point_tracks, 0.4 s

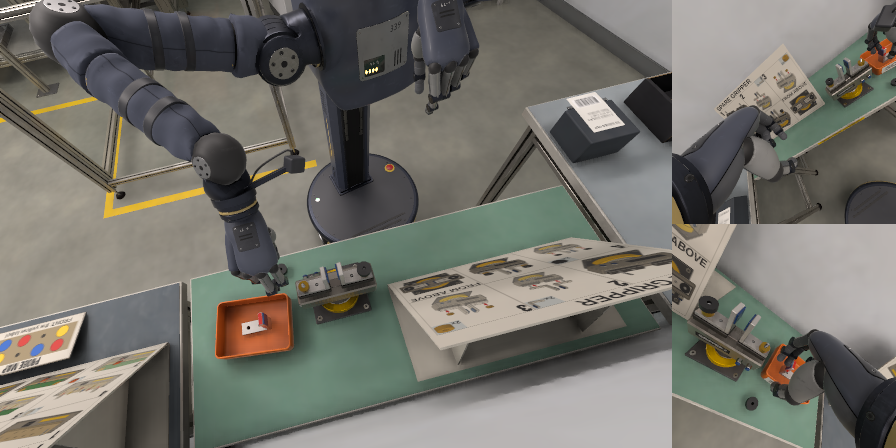R -109 81 562, 9 44 89, 23 86 -45, 33, tips 15 23 125, 24 71 125, 7 71 125, -10 40 66, -22 39 59. L 147 -210 506, 8 43 90, -23 -87 44, 19, tips 15 -23 124, 15 -71 125, 7 -43 74, -10 -41 66, -22 -39 59. Camera 668, -8 -44 -90
0: (254.6, 241.8, 0.455)
1: (273.8, 253.7, 0.574)
2: (278.0, 280.7, 0.551)
3: (0.015, 0.023, 0.125)
4: (0.024, 0.071, 0.125)
5: (0.007, 0.071, 0.125)
6: (-0.010, 0.040, 0.066)
7: (-0.022, 0.039, 0.059)
10: (440.4, 21.2, 0.399)
11: (419.7, 87.7, 0.515)
12: (428.2, 103.9, 0.498)
13: (0.015, -0.023, 0.124)
14: (0.015, -0.071, 0.125)
15: (0.007, -0.043, 0.074)
16: (-0.010, -0.041, 0.066)
17: (-0.022, -0.039, 0.059)

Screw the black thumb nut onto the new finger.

0: (253.3, 239.7, 0.536)
1: (270.1, 250.4, 0.655)
2: (273.6, 273.8, 0.631)
3: (0.015, 0.022, 0.125)
5: (0.006, 0.071, 0.125)
7: (-0.021, 0.039, 0.060)
10: (440.5, 21.2, 0.399)
11: (419.8, 87.7, 0.515)
12: (428.4, 104.0, 0.498)
15: (0.007, -0.043, 0.073)
17: (-0.021, -0.039, 0.059)
